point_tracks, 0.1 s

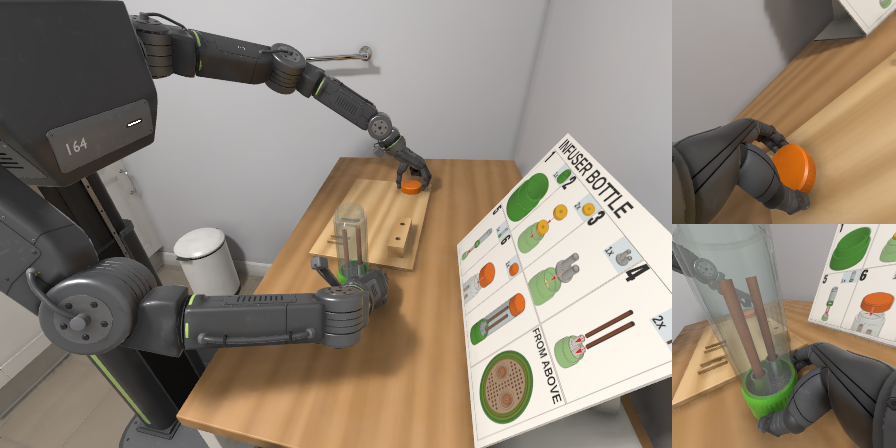R 43 117 643, -26 17 95, 91 -29 30, 56, tips 13 3 104, 20 72 106, 6 71 105, -9 36 47, -19 36 42. L 227 -114 950, 9 83 55, -96 -7 26, 54, tips 13 -3 104, 20 -70 105, 5 -69 105, -8 -34 55, -18 -33 50. Base. Camera 471, -8 -83 -55
0: (379.5, 281.6, 0.528)
1: (339.1, 287.8, 0.631)
2: (372.7, 274.9, 0.654)
3: (0.013, 0.003, 0.104)
4: (0.020, 0.072, 0.106)
5: (0.006, 0.071, 0.105)
6: (-0.009, 0.036, 0.047)
7: (-0.019, 0.036, 0.042)
10: (413.2, 145.9, 0.884)
11: (398.6, 184.3, 0.960)
12: (424.3, 185.3, 0.940)
13: (0.013, -0.003, 0.104)
14: (0.020, -0.070, 0.105)
15: (0.005, -0.069, 0.105)
16: (-0.008, -0.034, 0.055)
17: (-0.018, -0.033, 0.050)
base: (0.000, 0.000, 0.000)

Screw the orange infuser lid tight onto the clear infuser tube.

0: (379.3, 282.3, 0.531)
1: (342.3, 287.2, 0.636)
2: (369.4, 276.8, 0.654)
3: (0.013, 0.037, 0.098)
4: (0.019, 0.055, 0.104)
5: (0.005, 0.056, 0.103)
6: (-0.009, 0.036, 0.046)
7: (-0.018, 0.036, 0.042)
10: (413.3, 145.4, 0.883)
11: (401.7, 184.0, 0.956)
12: (421.2, 184.8, 0.941)
13: (0.015, -0.040, 0.097)
14: (0.018, -0.053, 0.103)
15: (0.005, -0.055, 0.101)
16: (-0.008, -0.034, 0.053)
17: (-0.017, -0.033, 0.048)
